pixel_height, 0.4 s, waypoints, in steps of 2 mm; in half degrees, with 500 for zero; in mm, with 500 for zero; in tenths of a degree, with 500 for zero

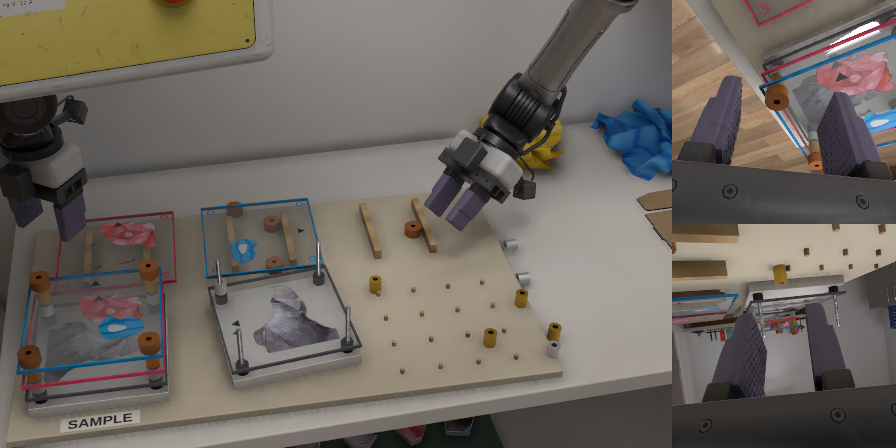R 149 732 1009, -60 65 -47, 61 0 -79, 31. L -348 663 901, 1 100 0, 90 -1 -43, 56. Base. Camera 1628, 0 60 80, 100 0 0

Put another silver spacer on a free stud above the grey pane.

R512205439491546519500 L049217483
